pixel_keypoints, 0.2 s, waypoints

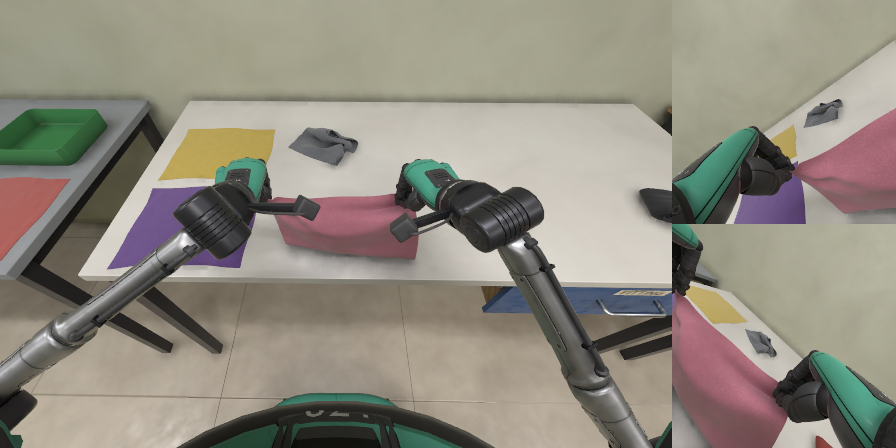R 125 -43 520, -9 29 95, -23 -94 26, 0, tips 15 45 123, 22 49 125, 3 51 126, -13 47 121, -27 49 110. L -134 -49 521, -3 27 96, 9 96 -27, 0, tips 14 -46 123, 22 -51 126, 5 -46 124, -12 -47 122, -27 -49 109. Base. Head 0 49. Camera 1359, 0 -61 -79

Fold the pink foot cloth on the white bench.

R597433498571483499568468499t506532481i497479489m502488493r500500500l500500500 L413422493t506465480i497523488m500508495r500500500l500500500 B500500500
